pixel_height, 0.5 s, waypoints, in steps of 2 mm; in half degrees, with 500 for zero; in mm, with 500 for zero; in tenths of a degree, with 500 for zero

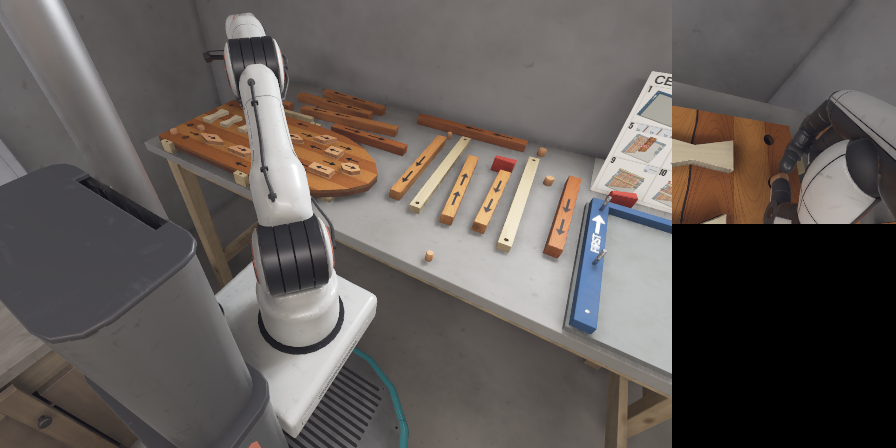R -338 499 1153, 0 100 0, -44 0 90, 2, tips 25 49 155, 26 79 157, 9 64 90, -14 61 81, -31 59 73. Base. Camera 1409, -1 69 73, 100 1 0

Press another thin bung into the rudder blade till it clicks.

R242106452500500500498t501505498i501496498m500500500r500500500l501500500 B500500500
